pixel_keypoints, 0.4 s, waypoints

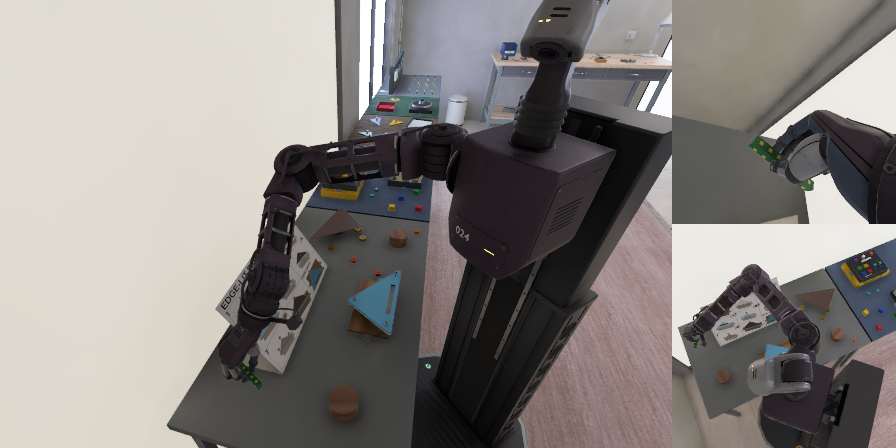R -180 297 669, 3 81 59, -70 44 -57, 6, tips 13 28 104, 20 46 105, 5 47 106, -8 34 49, -18 34 44. Base. Camera 1501, -3 -81 -59

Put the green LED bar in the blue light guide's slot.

R449634541459685533452694540t503521491i497488495m499489495r500500500l500501500
